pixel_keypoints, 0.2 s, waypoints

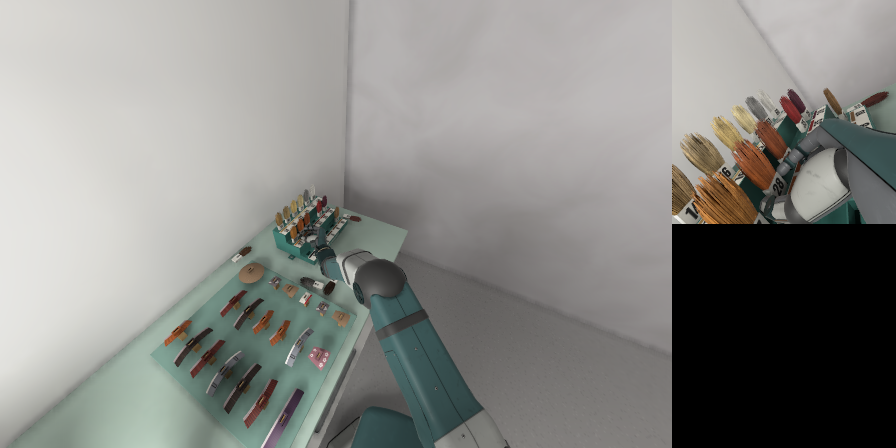R -137 33 933, -85 -18 49, 50 -58 65, 17, tips 15 25 125, 16 69 126, 6 44 67. Base. Head 28 42. Camera 727, 0 -74 -67

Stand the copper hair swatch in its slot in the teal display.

R490520500463515496470505505t500499500i500501500m500500500
